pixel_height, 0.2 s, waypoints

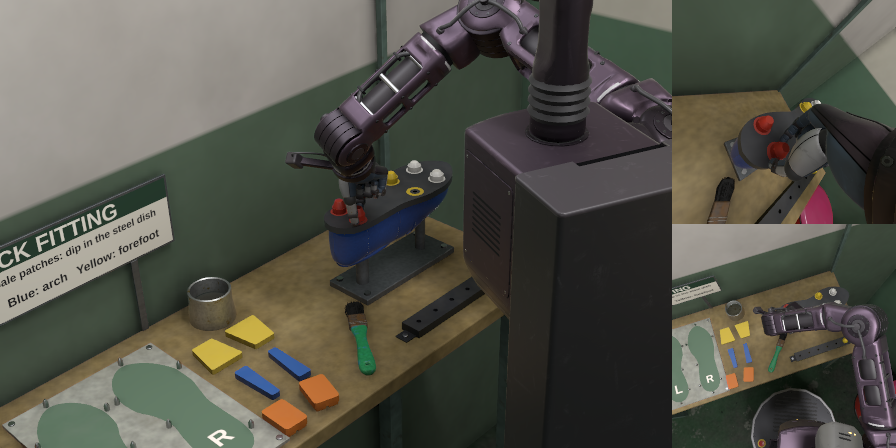R -5 798 1396, 0 100 0, 28 0 96, 14, tips 12 21 104, 13 58 105, 5 38 53, -9 36 47, -18 35 43. Base. Camera 959, -2 50 86, 100 5 0

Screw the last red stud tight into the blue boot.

R357211162500446500502t500499500i500501500m500499507r500498505l500499504 B500500500
